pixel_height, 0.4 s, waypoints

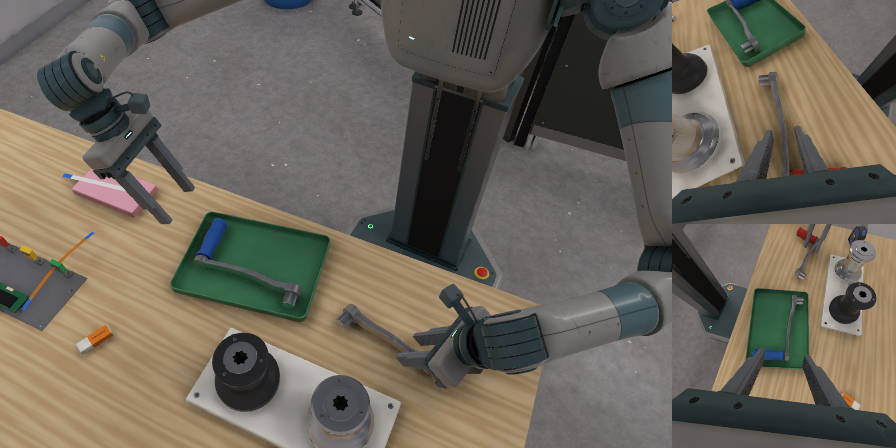R -291 722 603, 41 90 -15, -34 0 -94, 70. L 137 869 383, -38 86 34, 65 0 76, 40. Camera 905, 0 80 61, 100 0 0

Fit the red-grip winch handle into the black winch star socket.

R174200183 L406349019500500500500
